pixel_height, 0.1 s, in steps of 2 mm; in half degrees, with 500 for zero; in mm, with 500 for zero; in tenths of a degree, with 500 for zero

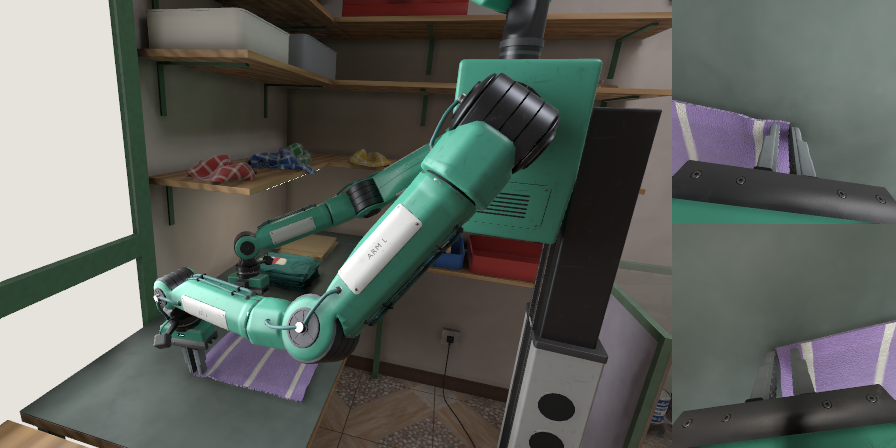R -222 572 972, 6 99 -12, 95 -10 -31, 16. L -290 572 730, 12 99 7, -96 10 28, 12. Base. Camera 1387, 1 28 96, 100 -5 0

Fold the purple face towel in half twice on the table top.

R251315406498500495495 L199368406498500494496 B500500500
